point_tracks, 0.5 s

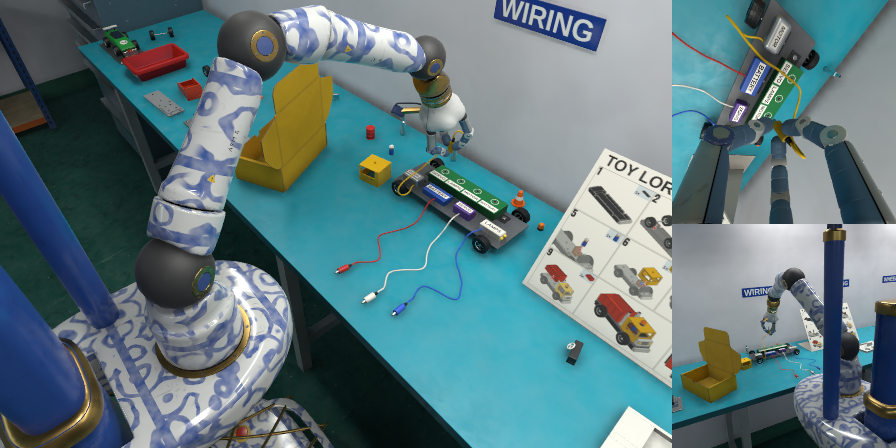R 251 -175 1054, 38 47 80, 67 -74 12, 14, tips 0 -23 147, 11 -1 143, -11 -1 143. Base. Camera 790, -5 -72 -69
0: (439.0, 106.0, 0.959)
1: (445.4, 148.1, 1.052)
2: (455.5, 136.8, 1.056)
3: (0.000, -0.023, 0.147)
4: (0.011, -0.001, 0.143)
5: (-0.011, -0.001, 0.143)
base: (0.000, 0.000, 0.000)

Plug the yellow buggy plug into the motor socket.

0: (459.9, 144.1, 0.985)
1: (474.7, 169.6, 1.082)
2: (480.1, 162.2, 1.080)
3: (0.000, -0.022, 0.147)
4: (-0.006, -0.002, 0.134)
5: (0.007, -0.003, 0.133)
